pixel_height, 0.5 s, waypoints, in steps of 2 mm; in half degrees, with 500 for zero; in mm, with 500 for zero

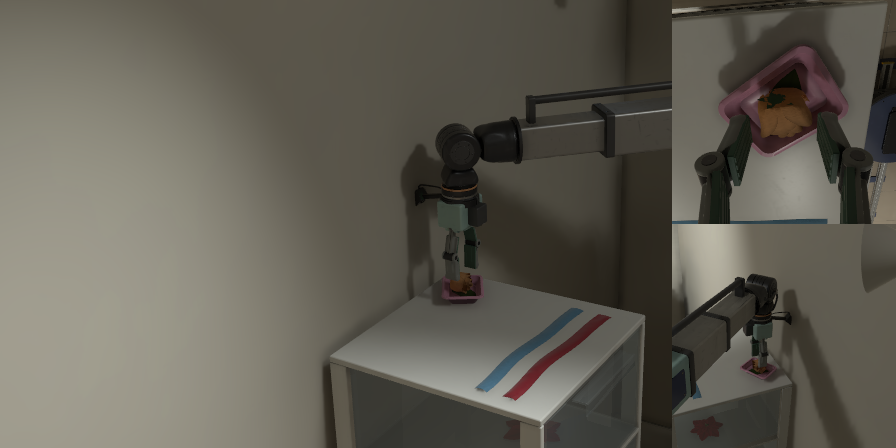R 173 769 1717, 0 100 0, 63 0 77, 49. Camera 1708, -3 36 93, 100 7 0

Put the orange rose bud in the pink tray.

R476233504500500500525
